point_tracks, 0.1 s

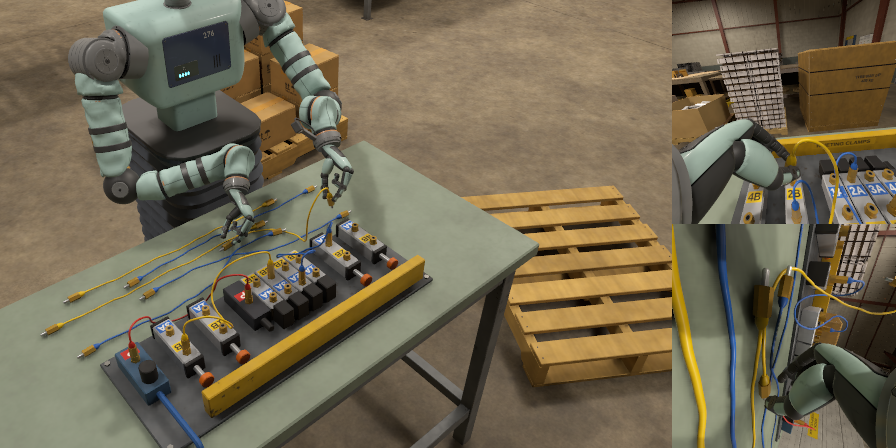R -261 34 1554, -51 86 -6, 77 42 -49, 12, tips 12 22 105, 13 57 105, 5 37 63. L -13 -64 1419, -29 96 3, -87 -27 41, 3, tips 13 -29 104, 13 -51 105, 6 -38 53. Base. Camera 1036, 2 -78 -63
0: (253.8, 194.8, 1.561)
1: (224.2, 233.9, 1.562)
2: (233.3, 239.6, 1.546)
3: (0.012, 0.022, 0.105)
4: (0.013, 0.057, 0.105)
5: (0.005, 0.037, 0.063)
10: (344.8, 143.2, 1.416)
11: (324.9, 193.3, 1.424)
12: (333.8, 196.0, 1.414)
13: (0.013, -0.029, 0.104)
14: (0.013, -0.051, 0.105)
15: (0.006, -0.038, 0.053)
base: (0.000, 0.000, 0.000)

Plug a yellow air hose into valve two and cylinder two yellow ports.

0: (254.1, 196.3, 1.563)
1: (224.7, 235.4, 1.564)
2: (233.0, 240.7, 1.549)
3: (0.013, 0.025, 0.105)
4: (0.013, 0.055, 0.105)
10: (344.8, 143.2, 1.416)
11: (325.4, 193.5, 1.423)
12: (333.1, 195.8, 1.415)
13: (0.013, -0.036, 0.102)
14: (0.014, -0.043, 0.103)
